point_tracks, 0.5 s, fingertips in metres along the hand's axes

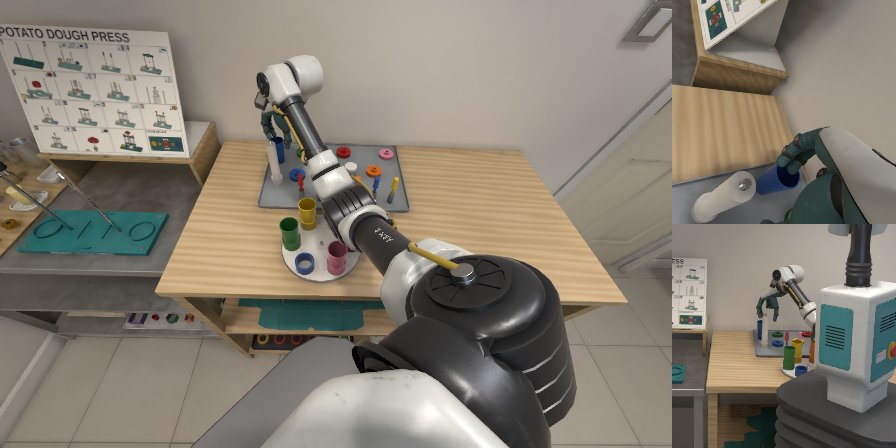R -164 -245 728, -4 61 79, -72 -57 40, 56, tips 15 11 124, 24 82 125, 6 83 125, -10 40 66, -22 39 59. Base. Head -44 50. Camera 555, 4 -61 -79
0: (271.5, 95.9, 0.633)
1: (286.6, 143.8, 0.712)
2: (269.9, 132.4, 0.743)
3 thumb: (0.015, 0.011, 0.124)
4 index: (0.024, 0.082, 0.125)
5 middle: (0.006, 0.083, 0.125)
6 ring: (-0.010, 0.040, 0.066)
7 little: (-0.022, 0.039, 0.059)
base: (0.000, 0.000, 0.000)
head: (-0.771, 0.868)

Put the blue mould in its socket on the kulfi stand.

0: (269.8, 94.0, 0.644)
1: (285.1, 141.2, 0.723)
2: (268.1, 130.3, 0.753)
6 ring: (-0.010, 0.041, 0.066)
7 little: (-0.021, 0.039, 0.059)
